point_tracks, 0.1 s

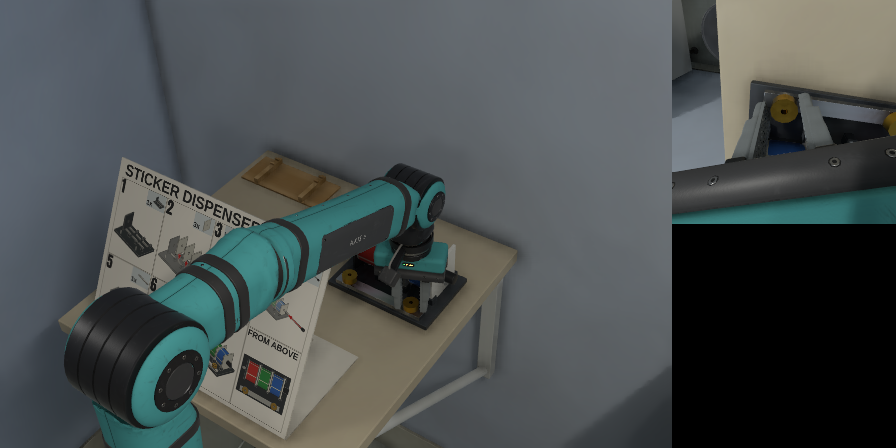R 124 128 1503, 5 76 65, -97 -11 21, 31. Base. Camera 1946, -5 -75 -65
0: (410.1, 247.0, 1.425)
1: (425.5, 302.8, 1.498)
2: (394.7, 298.8, 1.508)
base: (0.000, 0.000, 0.000)

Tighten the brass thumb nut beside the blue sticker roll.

0: (410.3, 247.1, 1.425)
1: (423.9, 296.4, 1.509)
2: (395.5, 305.5, 1.497)
